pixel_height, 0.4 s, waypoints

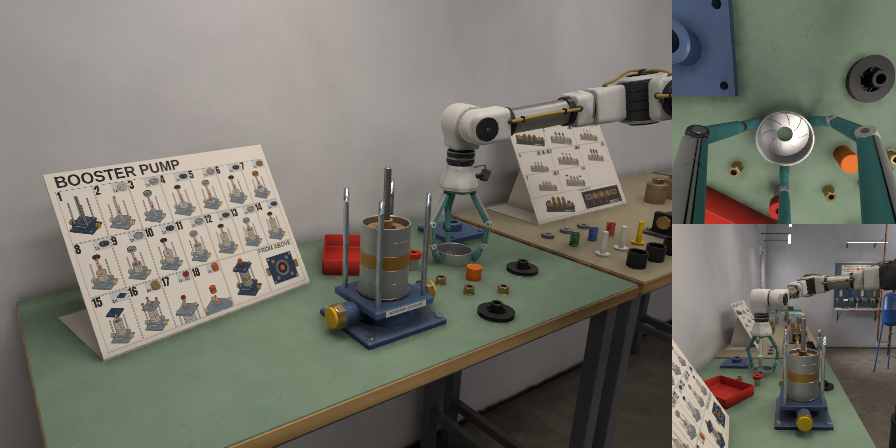R 269 439 1160, 0 100 0, 5 0 -100, 78, tips 0 -44 199, 41 23 199, -39 23 199. Camera 458, 0 31 95, 100 -1 0

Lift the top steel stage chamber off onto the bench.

R452250022500500500511t500494500i503502500m495502500
